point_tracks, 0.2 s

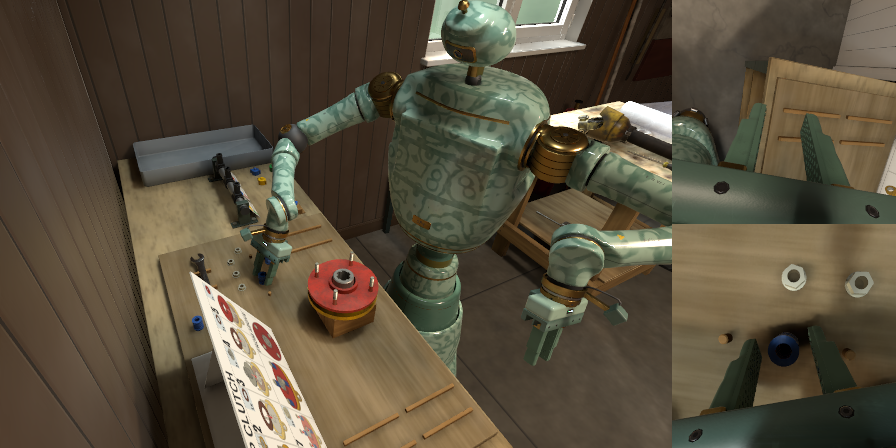R -204 145 1094, -31 89 35, -72 -45 52, 42. L 373 241 724, -15 94 31, -86 3 -50, 32. Base. Camera 832, 5 -79 -61
0: (272.5, 237.3, 1.052)
1: (268.8, 280.8, 1.078)
2: (254.7, 269.2, 1.110)
10: (558.3, 296.4, 0.687)
11: (528.5, 356.5, 0.711)
12: (545.5, 351.0, 0.737)
base: (0.000, 0.000, 0.000)

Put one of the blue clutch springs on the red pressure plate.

0: (272.6, 237.3, 1.053)
1: (265.2, 277.8, 1.087)
2: (258.4, 272.1, 1.102)
